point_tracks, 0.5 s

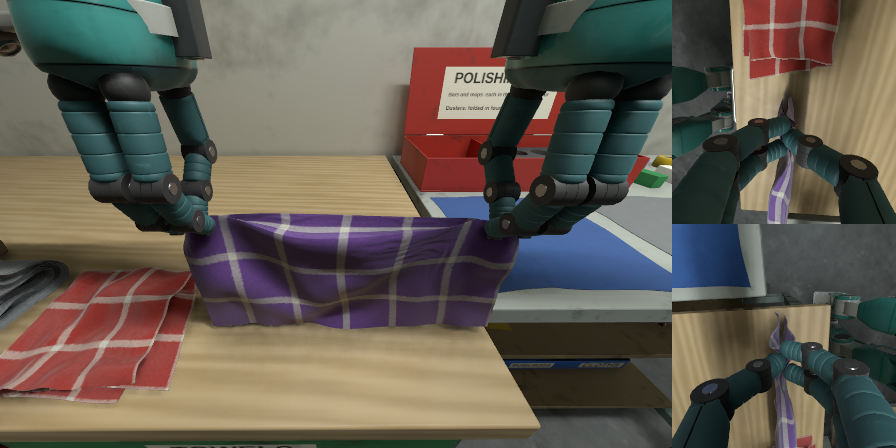R 134 -6 186, 0 86 51, 0 51 -86, 0, tips 0 -7 144, 12 5 146, -12 6 146. L -115 -7 188, -1 85 52, -1 -52 85, 0, tips 0 8 144, 12 -3 146, -12 -4 146. Base. Head 0 33. Camera 1056, 0 -84 -54
0: (595.1, 13.6, 0.125)
1: (500.9, 209.8, 0.195)
2: (517.1, 222.3, 0.177)
3: (0.000, -0.007, 0.144)
4: (0.012, 0.005, 0.146)
5: (-0.012, 0.006, 0.146)
10: (116.7, 13.5, 0.125)
11: (194.5, 208.0, 0.197)
12: (181.5, 220.6, 0.179)
13: (0.000, 0.008, 0.144)
14: (0.012, -0.003, 0.146)
15: (-0.012, -0.004, 0.146)
base: (0.000, 0.000, 0.000)
head: (0.000, 0.576)

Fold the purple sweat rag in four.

0: (529.6, 65.7, 0.167)
1: (477.1, 217.6, 0.227)
2: (489.5, 227.0, 0.209)
3: (0.000, 0.011, 0.134)
4: (0.012, -0.011, 0.138)
5: (-0.012, -0.008, 0.138)
10: (171.6, 65.6, 0.169)
11: (213.9, 216.0, 0.230)
12: (203.7, 225.2, 0.212)
13: (0.000, -0.012, 0.134)
14: (0.012, 0.014, 0.138)
15: (-0.012, 0.012, 0.138)
